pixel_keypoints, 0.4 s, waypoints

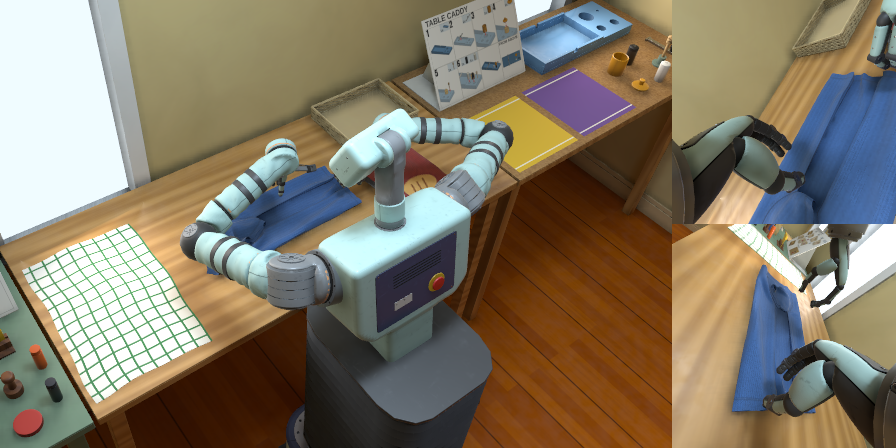R 43 -119 2037, -1 68 74, -100 6 -7, 32, tips 13 17 105, 18 62 105, 3 62 105. L -155 -100 1951, -3 73 68, 31 65 -69, 32, tips 12 -17 104, 18 -61 106, 3 -61 105. Base. Camera 1491, 6 -68 -73

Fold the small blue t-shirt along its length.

R517395503524437506505446499i500500500m500500500 L463372535460431535464410537t500500500i500500500m500500500 B500500500
